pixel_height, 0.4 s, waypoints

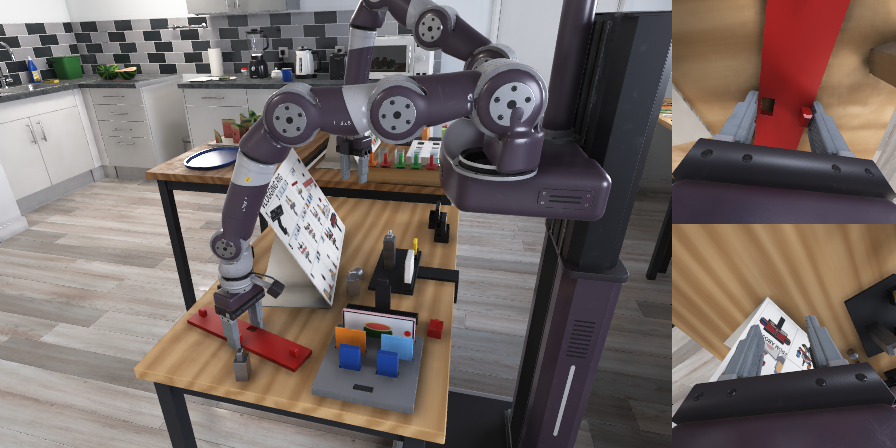R 39 426 1207, 0 100 -1, 77 0 -63, 52. L -213 594 720, -1 100 1, -53 0 -85, 60. Base. Camera 607, -2 43 90, 100 3 0

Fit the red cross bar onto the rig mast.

R353176181 L235272161500500500490 B500500500
